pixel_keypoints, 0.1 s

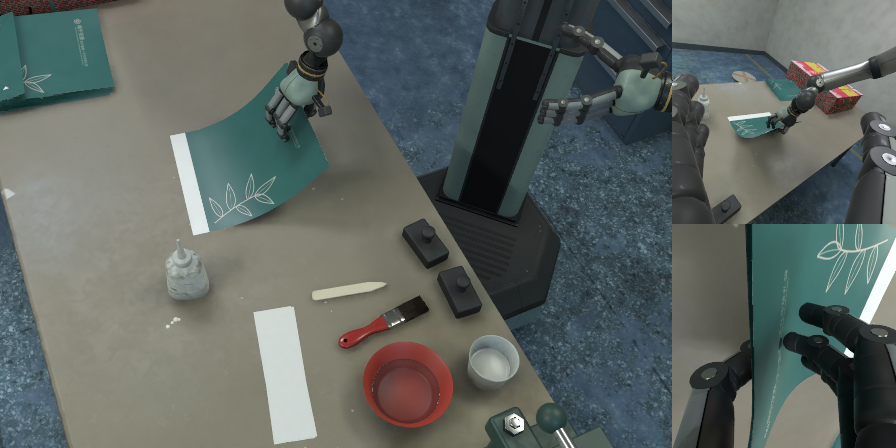R -99 -208 1689, -32 66 68, -77 24 -59, 0, tips 0 -11 145, 23 21 147, 0 7 143, -23 22 147. L 347 -236 1224, -95 -24 19, 29 -91 30, 126, tips 0 76 145, 23 -74 147, 0 -74 147, -23 -74 147. Camera 1425, 5 -55 -83

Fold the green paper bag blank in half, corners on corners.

R460282469449348471444350473t500507497i500500500m500490495r500499500 L800295500731212500712332500
